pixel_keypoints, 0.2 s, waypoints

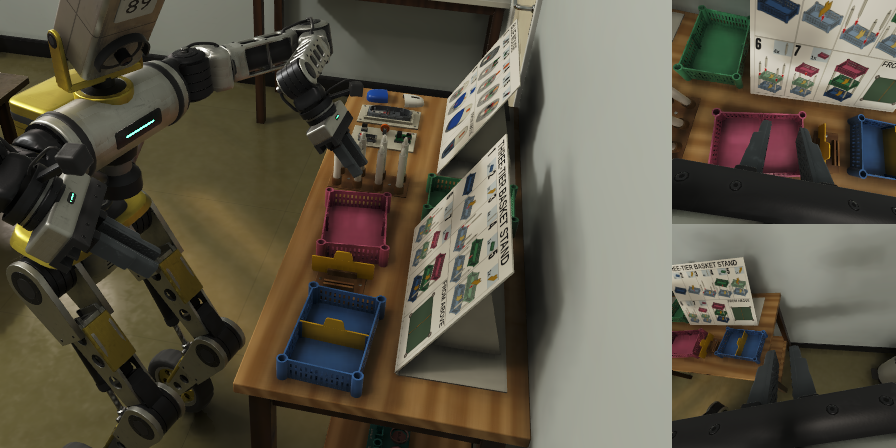R -216 40 782, 73 49 47, 10 61 -79, 15. L 44 -116 1360, 56 75 35, -27 57 -78, 31. Base. Camera 920, 4 -80 -60

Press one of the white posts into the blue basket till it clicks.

R213472500 L492316528521396528527378527
